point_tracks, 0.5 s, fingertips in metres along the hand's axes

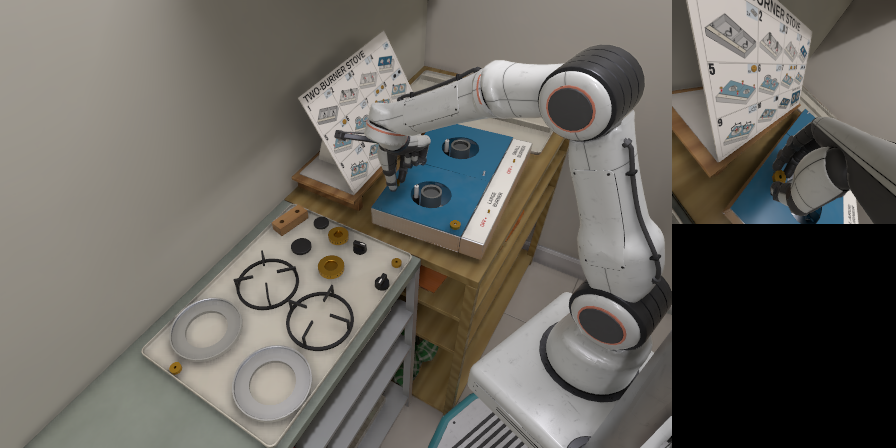R 152 -115 1249, 9 71 70, 34 -68 65, 15, tips 21 47 177, 34 84 178, 8 85 178, -15 60 80, -31 60 72. Base. Camera 942, -8 -70 -71
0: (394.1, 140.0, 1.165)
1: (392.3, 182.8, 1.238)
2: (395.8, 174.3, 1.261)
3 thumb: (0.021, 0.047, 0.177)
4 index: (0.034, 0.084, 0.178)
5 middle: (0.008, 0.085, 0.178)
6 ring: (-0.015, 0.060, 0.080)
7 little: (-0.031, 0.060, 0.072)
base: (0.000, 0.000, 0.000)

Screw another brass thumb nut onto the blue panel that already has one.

0: (410.3, 112.2, 1.226)
1: (408.9, 152.8, 1.305)
2: (409.1, 148.2, 1.319)
3 thumb: (0.022, 0.060, 0.173)
4 index: (0.033, 0.077, 0.176)
5 middle: (0.008, 0.078, 0.176)
6 ring: (-0.015, 0.061, 0.080)
7 little: (-0.030, 0.059, 0.073)
